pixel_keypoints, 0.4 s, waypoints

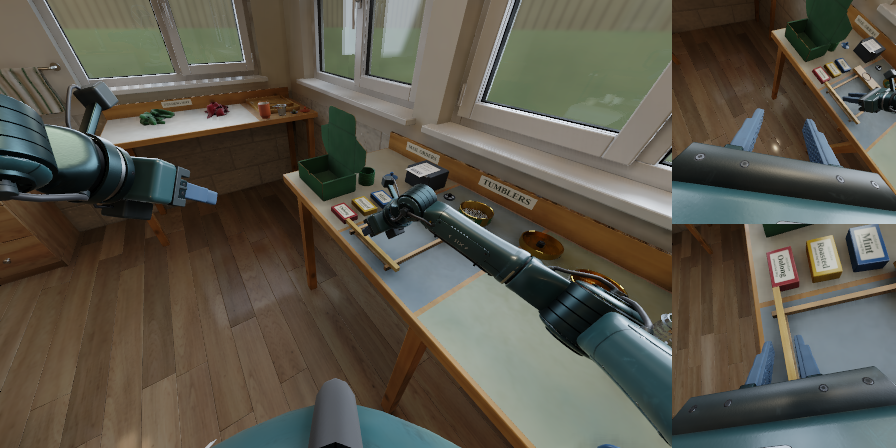R 100 15 689, -31 28 91, 86 -33 39, 29. L -230 -45 388, 13 7 99, 98 11 -14, 56. Base. Head 0 39. Camera 1317, 0 -78 -63

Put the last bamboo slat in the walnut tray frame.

R554508545526528539540519538 B500500500 E500500
